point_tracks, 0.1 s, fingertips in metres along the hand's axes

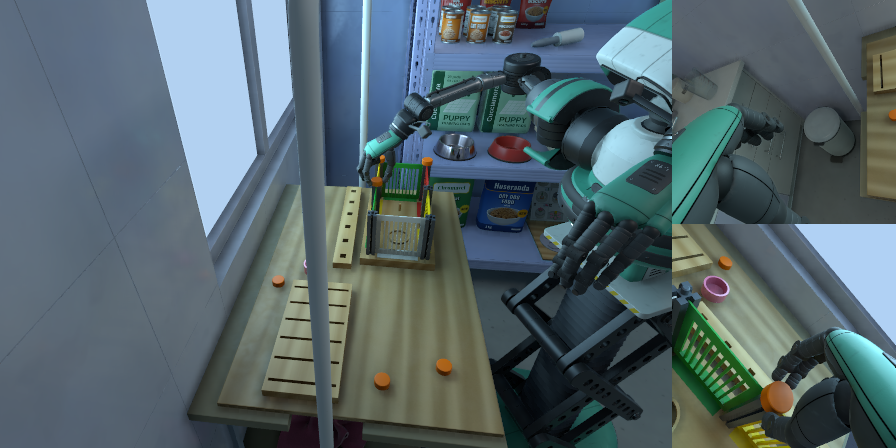R 116 -126 1146, 0 82 58, -98 11 -16, 31, tips 15 23 125, 24 70 126, 6 70 125, -10 43 56, -22 41 51. L 320 42 508, 1 81 59, 90 -27 35, 96, tips 15 12 123, 21 -106 124, 4 -106 125, -13 -107 122, -28 -104 102. Base. Camera 754, -1 -81 -59
0: (378.8, 138.3, 1.077)
1: (384.9, 177.4, 1.150)
2: (367.3, 179.2, 1.142)
3 thumb: (0.015, 0.023, 0.125)
4 index: (0.024, 0.070, 0.126)
5 middle: (0.006, 0.070, 0.125)
6 ring: (-0.010, 0.043, 0.056)
7 little: (-0.022, 0.041, 0.051)
10: (632.5, 171.7, 0.437)
11: (622.6, 243.6, 0.528)
12: (559.9, 271.4, 0.487)
13 thumb: (0.015, 0.012, 0.123)
14 index: (0.021, -0.106, 0.124)
15 middle: (0.004, -0.106, 0.125)
16 ring: (-0.013, -0.107, 0.122)
17 little: (-0.028, -0.104, 0.102)
base: (0.000, 0.000, 0.000)

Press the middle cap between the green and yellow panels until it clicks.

0: (378.7, 135.9, 1.073)
1: (387.3, 175.1, 1.147)
2: (364.5, 177.3, 1.137)
3 thumb: (0.015, 0.017, 0.125)
4 index: (0.024, 0.078, 0.126)
5 middle: (0.006, 0.076, 0.125)
6 ring: (-0.010, 0.042, 0.061)
7 little: (-0.021, 0.039, 0.054)
10: (632.6, 171.7, 0.437)
11: (622.6, 243.6, 0.528)
12: (559.9, 271.5, 0.487)
